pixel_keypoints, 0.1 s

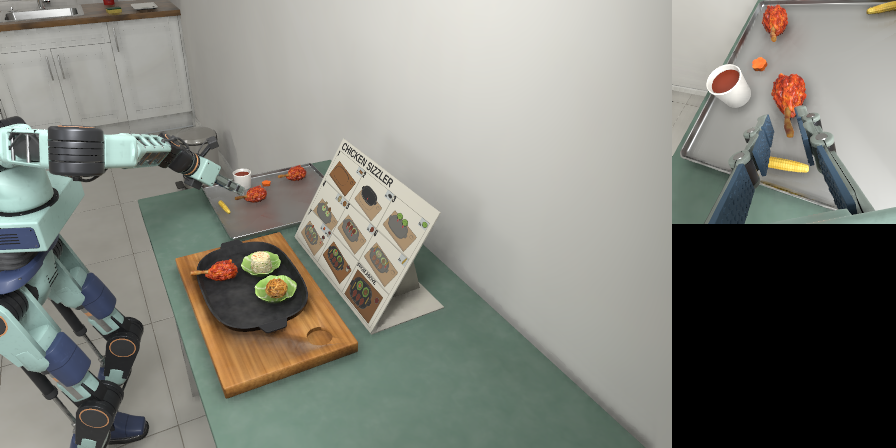R -300 -108 1550, 44 26 86, 80 32 -51, 29. Base. Camera 807, -1 -85 -53

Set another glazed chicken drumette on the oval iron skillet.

R373429510394447509406454510 B500500500
